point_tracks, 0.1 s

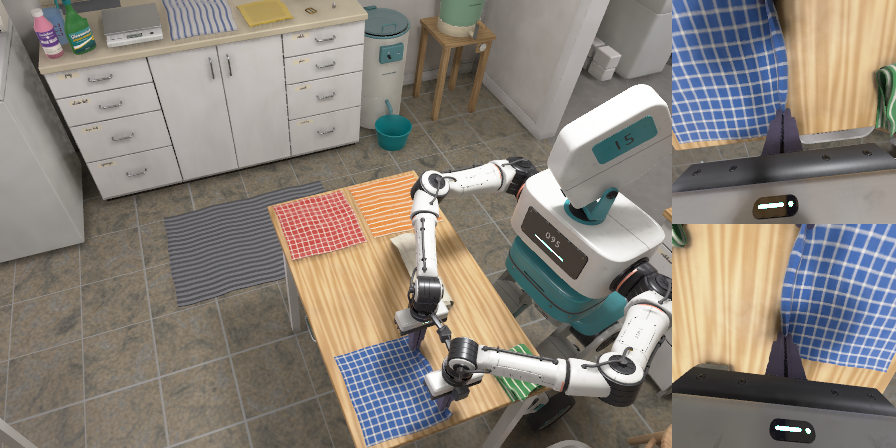R 215 329 1401, -1 66 75, -94 25 -23, 2. L 271 453 1291, -1 67 75, 94 -25 23, 2. Base. Camera 2077, 1 -66 -75
0: (419.1, 320.2, 1.311)
1: (417.0, 341.8, 1.404)
2: (409.7, 344.2, 1.399)
10: (450.9, 381.8, 1.202)
11: (446.3, 401.0, 1.294)
12: (438.5, 403.9, 1.288)
base: (0.000, 0.000, 0.000)

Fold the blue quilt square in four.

0: (421.5, 321.4, 1.306)
1: (419.1, 343.1, 1.398)
2: (412.0, 345.5, 1.393)
10: (453.9, 383.4, 1.195)
11: (449.1, 402.6, 1.287)
12: (441.6, 405.4, 1.282)
